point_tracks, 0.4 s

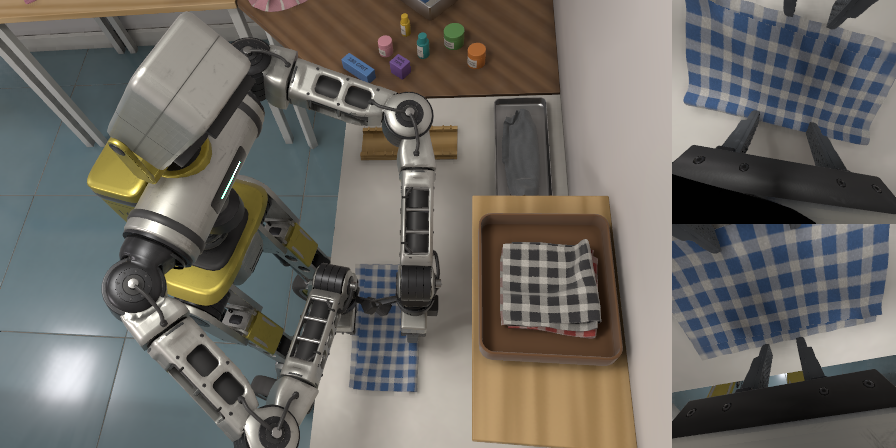R 31 198 1251, 18 45 87, -8 89 -45, 35. L 156 196 1225, 9 45 89, 8 -89 45, 66. Base. Camera 1222, -17 -45 -88
0: (340.3, 298.3, 1.146)
1: (351.0, 305.7, 1.263)
2: (349.1, 331.0, 1.239)
10: (413.3, 299.2, 1.119)
11: (412.2, 299.4, 1.245)
12: (411.4, 340.0, 1.206)
base: (0.000, 0.000, 0.000)

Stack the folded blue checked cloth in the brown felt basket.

0: (342.6, 300.4, 1.156)
1: (352.1, 307.0, 1.273)
2: (350.3, 332.3, 1.249)
10: (413.5, 301.7, 1.127)
11: (412.4, 301.6, 1.253)
12: (411.5, 342.0, 1.214)
